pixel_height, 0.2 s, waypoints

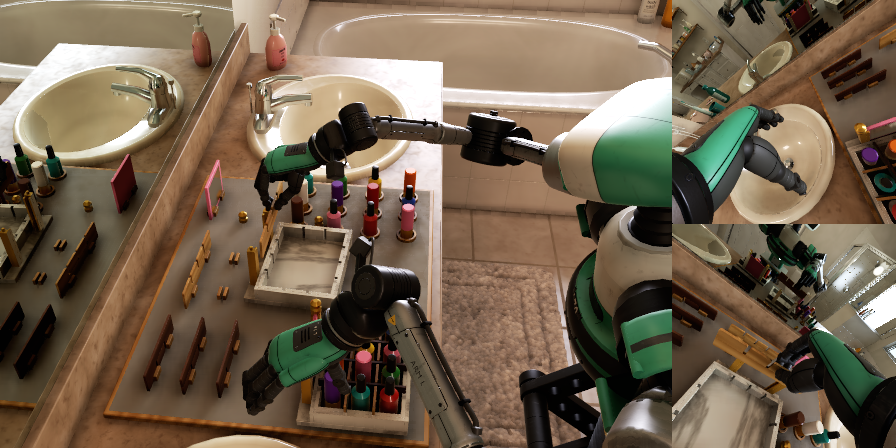R -115 798 1027, -23 97 3, -96 -24 13, 0, tips 15 42 124, 24 54 125, 7 54 125, -10 43 55, -22 42 50. L -52 766 587, 0 100 0, 100 0 5, 96, tips 15 12 123, 21 -106 124, 4 -106 125, -13 -107 122, -28 -104 102. Base. Camera 972, 0 64 77, 100 1 0

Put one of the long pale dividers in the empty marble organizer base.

R303211152500496495500t507544469i494476487m497478485r500500500l500500500 L299388206501501500500 B500501500
